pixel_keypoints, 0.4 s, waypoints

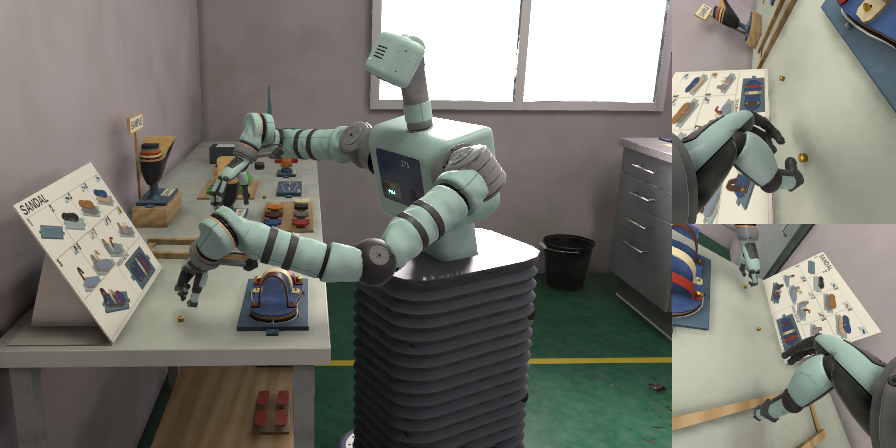R -256 -51 1656, -1 96 26, -70 18 -69, 71, tips 13 -3 104, 18 81 105, 3 81 106. L -302 160 1333, -30 95 7, 53 23 -81, 13, tips 14 -21 90, 14 -58 92, 5 -36 62. Base. Camera 548, 1 -96 -27

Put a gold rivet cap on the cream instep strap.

R395396500410464498382472501i500500500m500500500 L360561503347650501340640505t500500500i500499500m500500500 B500500500
